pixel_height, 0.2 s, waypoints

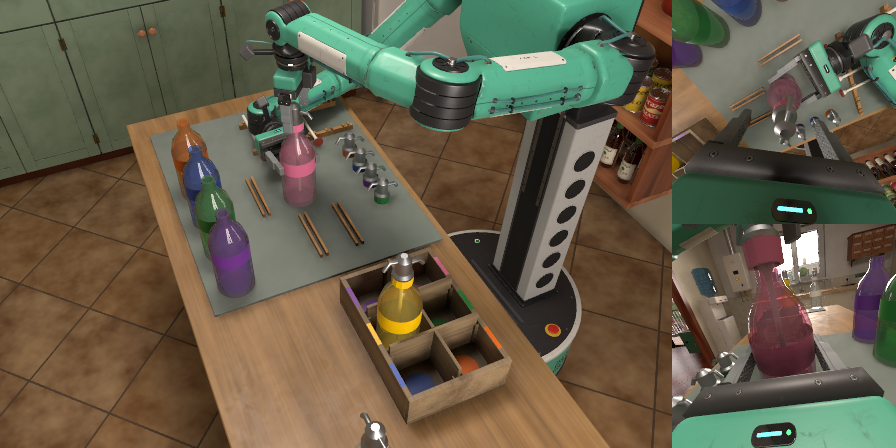R -102 942 1126, 48 -4 -88, -88 0 -48, 79. L -98 804 1126, 0 100 0, 28 0 96, 94. Base. Camera 1055, -1 71 70, 100 2 0

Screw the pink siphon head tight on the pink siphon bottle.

R297162115499500500490 L305123253500488500500 B500500500
